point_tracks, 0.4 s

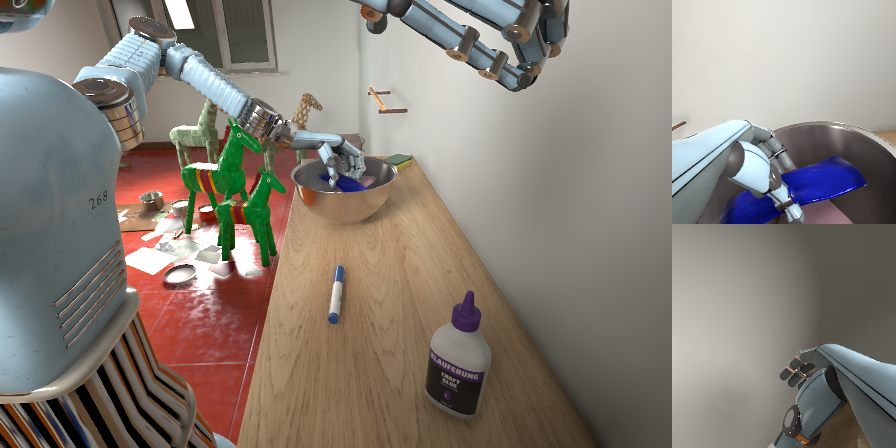R 90 -156 284, 38 21 90, 83 36 -43, 108, tips 16 23 126, 25 155 127, 7 155 127, -11 156 122, -28 156 103. L 20 -113 881, 27 94 20, -84 34 -42, 55, tips 16 -53 128, 25 -124 127, 6 -125 127, -11 -126 122, -28 -127 106. Camera 426, -4 -88 -48
0: (425.4, -145.8, 0.176)
1: (377.6, 17.5, 0.312)
2: (534.6, 37.9, 0.256)
3: (0.016, 0.023, 0.126)
4: (0.025, 0.155, 0.127)
5: (0.007, 0.155, 0.127)
6: (-0.011, 0.156, 0.122)
7: (-0.028, 0.156, 0.103)
10: (329.7, 128.6, 0.856)
11: (330.2, 181.5, 0.865)
12: (355.6, 172.9, 0.897)
13: (0.016, -0.053, 0.128)
14: (0.025, -0.124, 0.127)
15: (0.006, -0.125, 0.127)
16: (-0.011, -0.126, 0.122)
17: (-0.028, -0.127, 0.106)

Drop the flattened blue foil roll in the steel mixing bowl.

0: (425.5, -145.4, 0.176)
1: (377.7, 17.6, 0.312)
2: (534.6, 38.0, 0.256)
10: (329.8, 127.9, 0.856)
11: (330.2, 180.9, 0.864)
12: (355.9, 172.2, 0.896)
13: (0.016, -0.052, 0.128)
14: (0.025, -0.125, 0.128)
15: (0.006, -0.126, 0.127)
17: (-0.028, -0.128, 0.106)
